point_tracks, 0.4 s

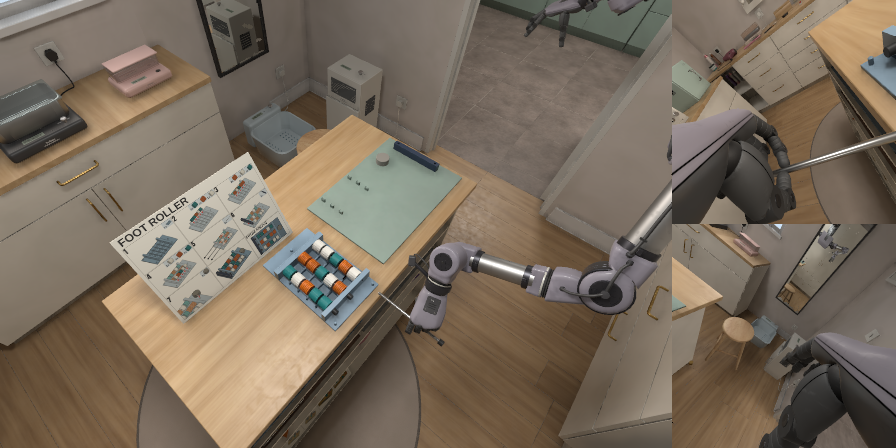R 716 -639 1240, 0 58 81, -76 -53 38, 96, tips 15 -12 123, 26 105 124, 5 106 125, -16 106 122, -40 102 103. L 215 271 985, 0 58 81, 42 -74 53, 0, tips 15 -36 108, 21 -54 109, 5 -45 64, -12 -42 57, -28 -39 52. Base. Camera 1837, 0 -58 -81
0: (561.6, -1.3, 1.143)
1: (560.6, 42.4, 1.219)
2: (527.5, 31.2, 1.262)
3: (0.015, -0.012, 0.123)
4: (0.026, 0.105, 0.124)
5: (0.005, 0.106, 0.125)
6: (-0.016, 0.106, 0.122)
7: (-0.040, 0.102, 0.103)
10: (422.6, 305.0, 0.888)
11: (414.9, 319.4, 0.991)
12: (412.7, 325.9, 0.980)
13: (0.015, -0.036, 0.108)
14: (0.021, -0.054, 0.109)
15: (0.005, -0.045, 0.064)
16: (-0.012, -0.042, 0.057)
17: (-0.028, -0.039, 0.052)
base: (0.000, 0.000, 0.000)

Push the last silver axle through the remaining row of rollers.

0: (561.6, -1.5, 1.143)
1: (560.6, 42.3, 1.218)
2: (527.5, 31.0, 1.262)
10: (409.2, 295.9, 0.908)
11: (403.4, 310.9, 1.010)
12: (401.1, 317.2, 1.000)
13: (0.016, -0.040, 0.106)
14: (0.022, -0.050, 0.107)
16: (-0.011, -0.041, 0.058)
17: (-0.027, -0.039, 0.052)
